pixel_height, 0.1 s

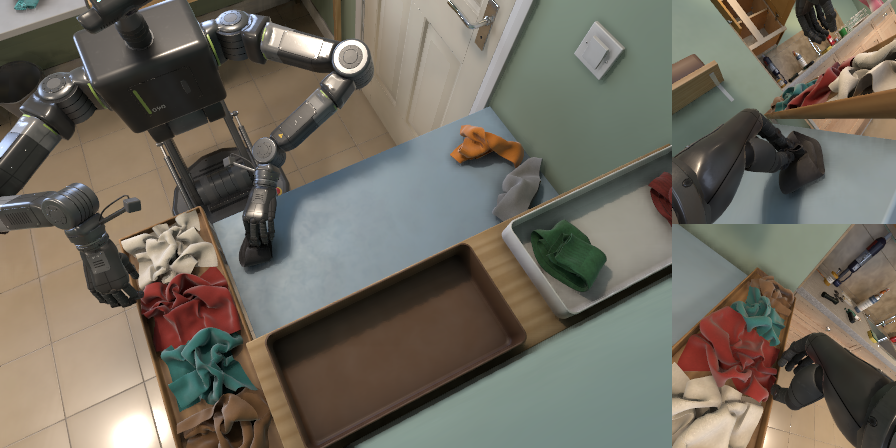R -466 882 240, 2 100 -3, 32 -3 -95, 30, tips 15 24 124, 21 69 125, 4 69 125, -12 70 122, -28 72 110. L -237 998 390, -8 82 -56, 12 57 82, 0, tips 15 -39 125, 21 -52 126, 5 -53 126, -13 -47 122, -27 -49 109. Base. Camera 1043, -3 92 40, 100 3 0

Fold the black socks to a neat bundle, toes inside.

R135284162t500500500i500500500m500500500r500500500l500500500 L255238043499501500500t504466484i498519492m500510495r500499500l500500500
